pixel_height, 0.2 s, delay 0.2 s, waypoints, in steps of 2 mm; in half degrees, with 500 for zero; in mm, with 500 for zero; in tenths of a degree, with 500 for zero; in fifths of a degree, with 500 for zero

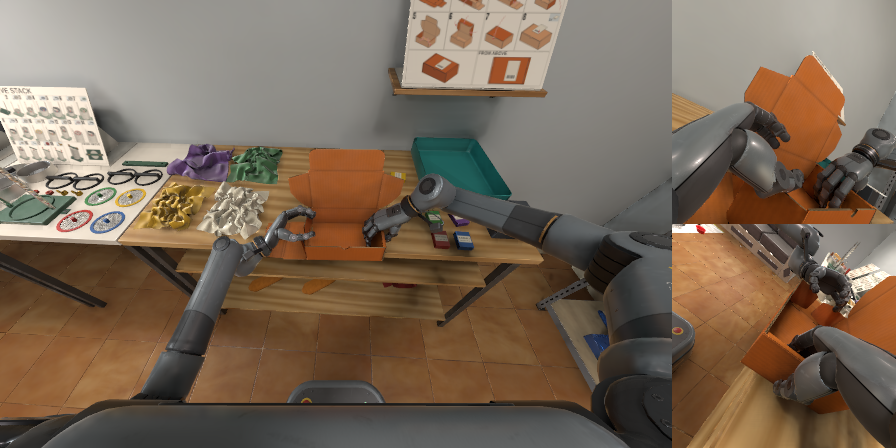R 145 573 414, 0 100 0, -100 0 3, 30, tips 17 40 124, 27 89 125, 6 85 125, -16 84 121. L -76 511 425, 99 13 7, 1 42 -91, 44, tips 21 -20 123, 27 -80 125, 6 -81 124, -16 -82 121. Base. Head 0 50. Camera 1398, 0 77 64, 100 0 0

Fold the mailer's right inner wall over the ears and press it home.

R381239413500500501477t504529484i499481499m500489498r500495499 L310226440499500499506t495506500i500500500m500501500r500500500 B500500500 E503500
